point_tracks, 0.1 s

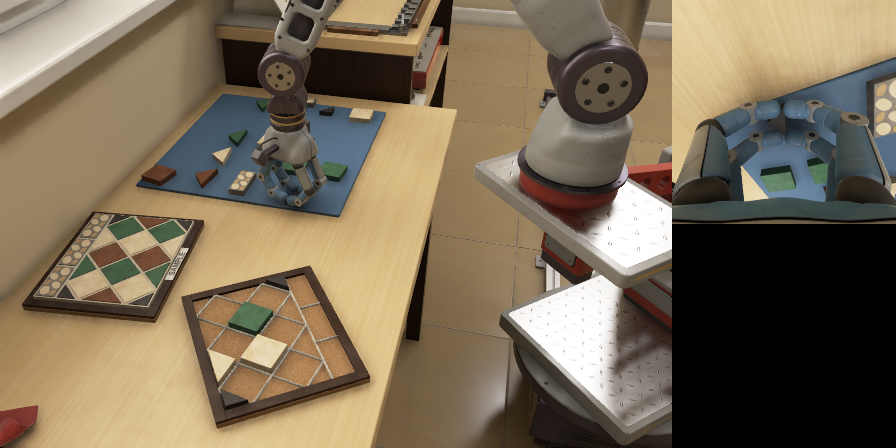R -79 -47 1185, 1 81 59, -83 -32 45, 2, tips 19 -11 130, 18 7 130, -18 8 131, -18 -9 131. Base. Camera 670, 0 -81 -59
0: (288.3, 138.7, 1.115)
1: (296.8, 198.8, 1.180)
2: (287.0, 195.2, 1.190)
3: (0.019, -0.011, 0.130)
4: (0.018, 0.007, 0.130)
5: (-0.018, 0.008, 0.131)
6: (-0.018, -0.009, 0.131)
base: (0.000, 0.000, 0.000)

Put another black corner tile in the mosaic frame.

0: (288.2, 136.6, 1.112)
1: (296.2, 196.7, 1.178)
2: (287.4, 193.4, 1.187)
3: (0.019, -0.009, 0.129)
4: (0.018, 0.004, 0.128)
5: (-0.018, 0.004, 0.128)
6: (-0.018, -0.004, 0.128)
